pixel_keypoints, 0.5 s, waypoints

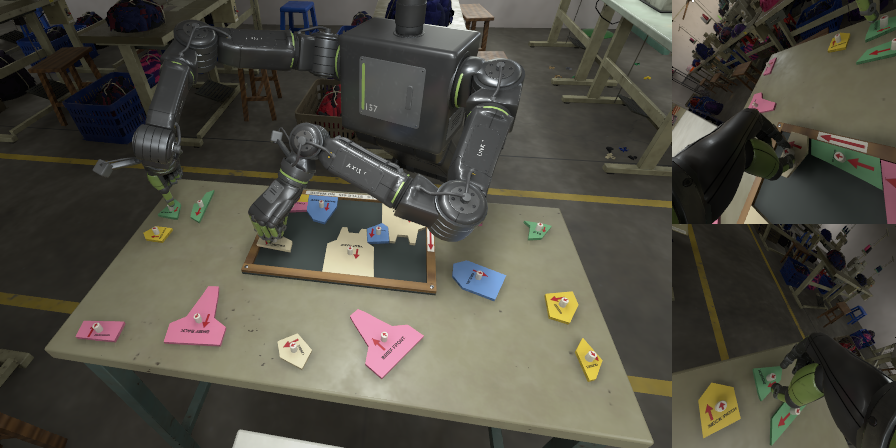R -408 -66 907, 3 72 70, -53 -58 62, 15, tips 15 26 124, 15 68 125, 7 44 74, -10 40 66, -21 39 60. L -134 26 798, 3 74 68, 79 -43 43, 2, tips 15 -34 124, 16 -56 125, 7 -45 64, -10 -41 58, -22 -41 52. Base. Camera 608, -3 -73 -69

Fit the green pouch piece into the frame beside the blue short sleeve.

R312396504332465501327450506t500500500i500500500m500500500r500500499l501500500 L429451501440515499434520503t501492498i501507498m500500500r500500500l501501501 B500500500
